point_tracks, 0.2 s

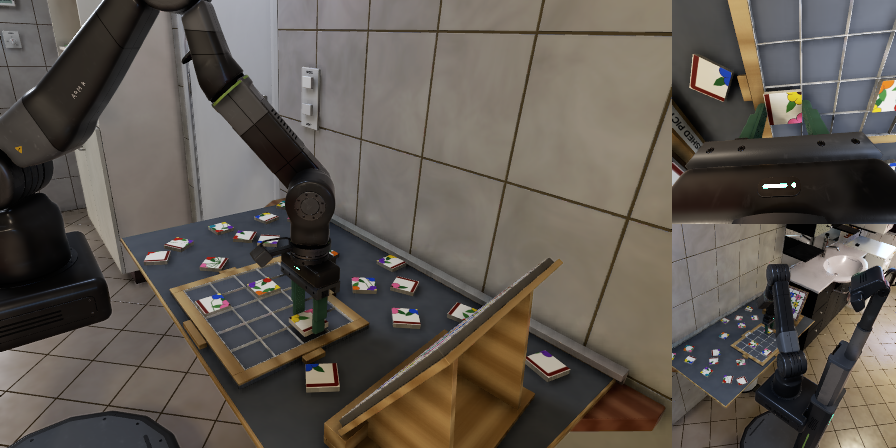R -49 164 744, -4 92 40, -61 -34 71, 51. Base. Camera 500, 4 -92 -40
0: (308.6, 255.8, 0.696)
1: (319.0, 326.0, 0.719)
2: (296.4, 306.2, 0.769)
base: (0.000, 0.000, 0.000)

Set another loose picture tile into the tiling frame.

0: (308.5, 259.3, 0.699)
1: (317.9, 328.4, 0.724)
2: (297.1, 309.8, 0.771)
